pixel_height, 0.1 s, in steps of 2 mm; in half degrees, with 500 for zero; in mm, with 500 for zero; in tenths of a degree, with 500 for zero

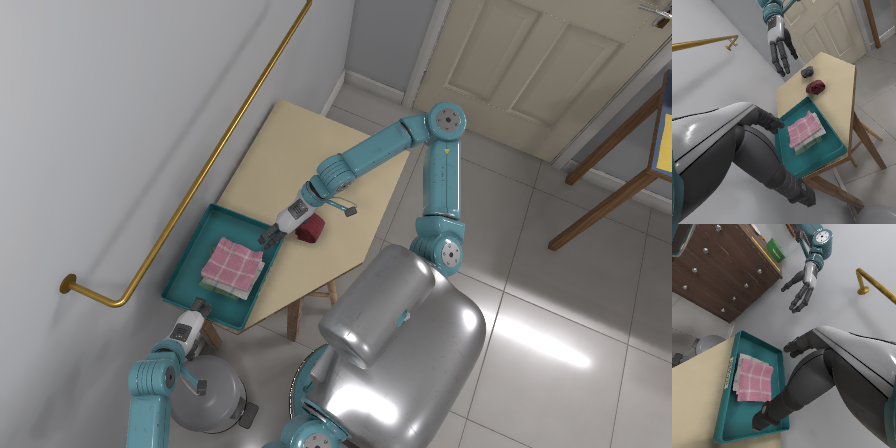R -16 1178 487, -22 98 4, -75 -14 -65, 96, tips 15 -12 123, 21 105 124, 4 107 126. L -201 1187 238, 3 99 14, -21 14 -97, 96, tips 15 12 123, 22 -105 125, 4 -106 126. Base. Camera 2213, 9 91 40, 100 -10 0

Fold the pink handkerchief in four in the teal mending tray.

done
